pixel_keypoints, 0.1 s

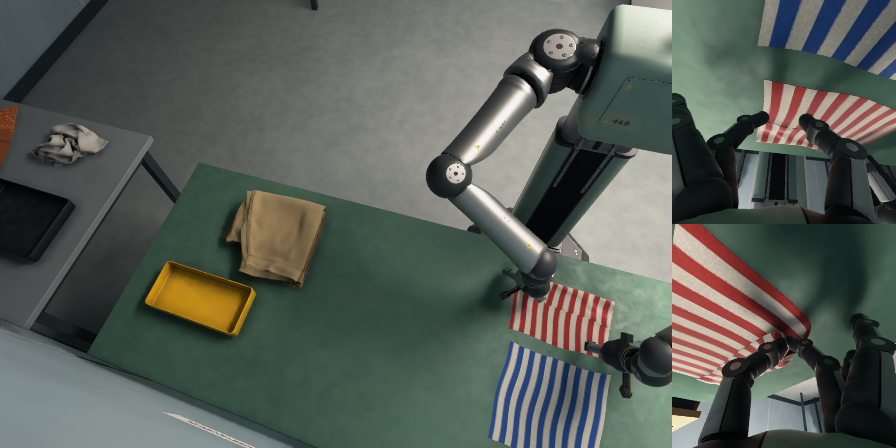R 557 187 1257, 32 33 89, -47 -76 45, 0, tips 0 -4 144, 23 79 145, 0 7 148, -23 84 143. L 705 323 1153, 16 8 98, -98 -11 17, 34, tips 0 27 145, 23 -103 129, 0 -25 147, -23 -102 129. Base. Camera 1280, -10 -47 -88

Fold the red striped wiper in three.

R694584498693601499688592499t500525484i500499500m500456467r500505497 Lt500500500i500499500m500500500r500500500 B500500500
